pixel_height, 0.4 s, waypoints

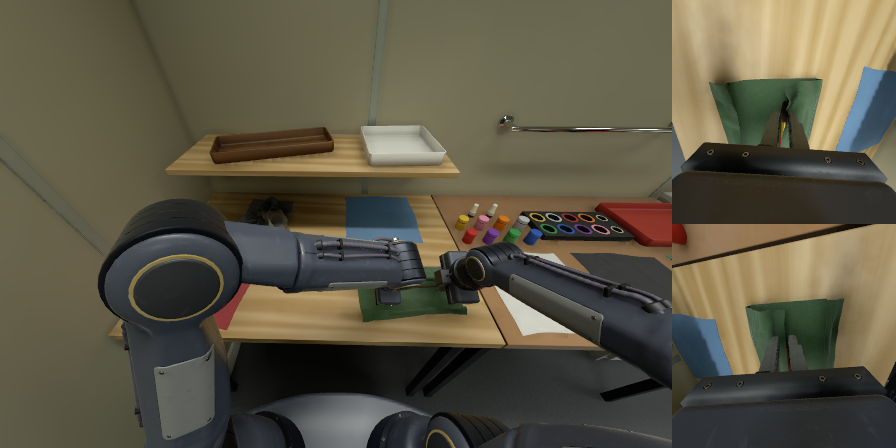R 274 515 331, 0 91 41, 0 41 -91, 13. L 111 514 329, 0 91 41, 0 -41 91, 13. Base. Head 0 42. Camera 549, 0 67 74, 100 0 0

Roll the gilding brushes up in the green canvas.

R441295019459500500500 L378296019459500500500 B500500500 E500500
